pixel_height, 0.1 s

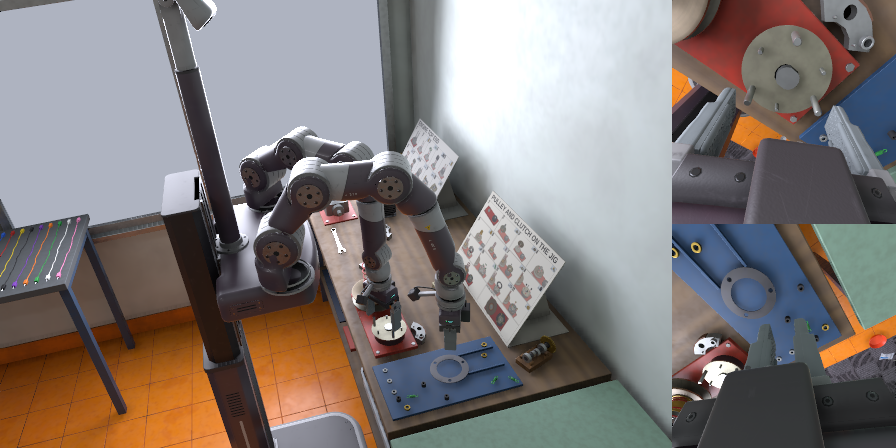R 172 1001 1012, 0 100 1, -21 1 -98, 22. L 13 1096 1222, 1 100 0, 67 -1 -74, 94. Base. Camera 1188, -6 53 85, 99 11 0

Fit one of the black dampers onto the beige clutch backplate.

R448334228500500501500 L383300137500500500500 B500500500
